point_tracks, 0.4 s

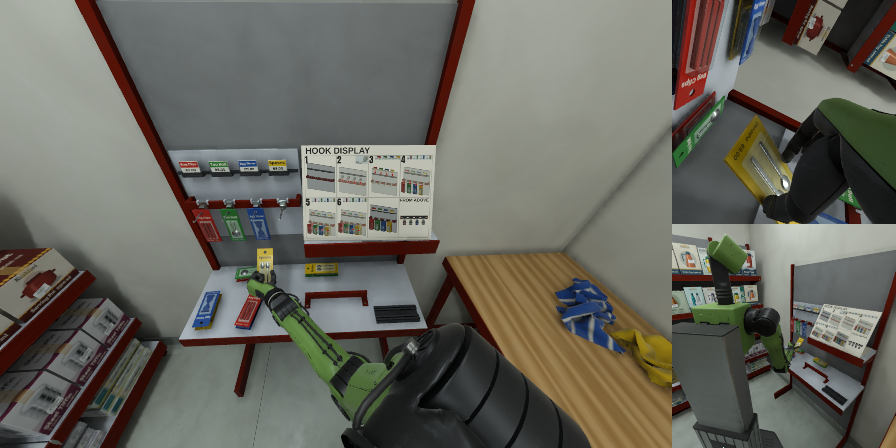R -266 183 827, -9 -48 87, -100 3 -9, 26, tips 15 18 124, 15 73 125, 6 45 63, -11 43 56. Base. Head -44 38. Camera 832, 0 -79 -62
0: (255.9, 297.4, 0.722)
1: (269.3, 272.2, 0.829)
2: (256.7, 272.8, 0.825)
3: (0.015, 0.018, 0.124)
4: (0.015, 0.073, 0.125)
5: (0.006, 0.045, 0.063)
6: (-0.011, 0.043, 0.056)
base: (0.000, 0.000, 0.000)
head: (-0.775, 0.664)

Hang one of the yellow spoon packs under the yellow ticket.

0: (270.6, 293.0, 0.731)
1: (277.3, 260.1, 0.806)
2: (268.7, 260.8, 0.804)
3: (0.016, 0.028, 0.122)
4: (0.016, 0.062, 0.123)
head: (-0.774, 0.665)
